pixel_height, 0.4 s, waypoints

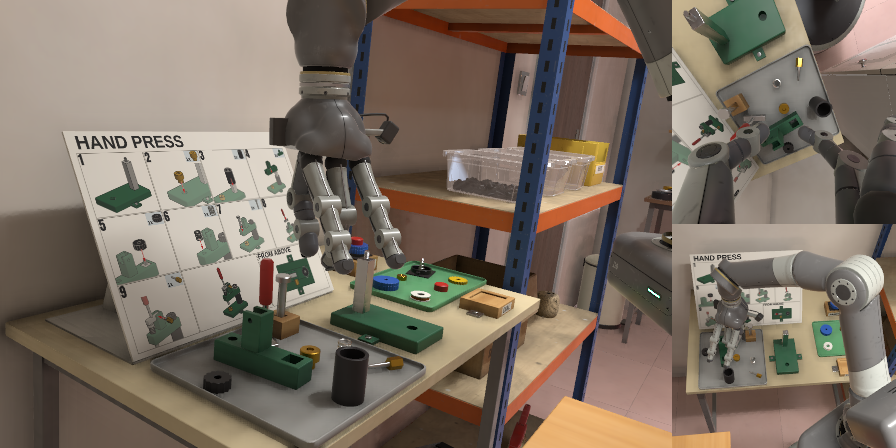R -3 181 719, 6 100 -2, 44 -4 -90, 38, tips 0 -32 176, 30 125 156, 0 29 178, -30 125 157. Camera 343, 2 21 98, 100 -9 0

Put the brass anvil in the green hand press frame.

R315298094497424502501t500500500i500500501m500501500r500500500
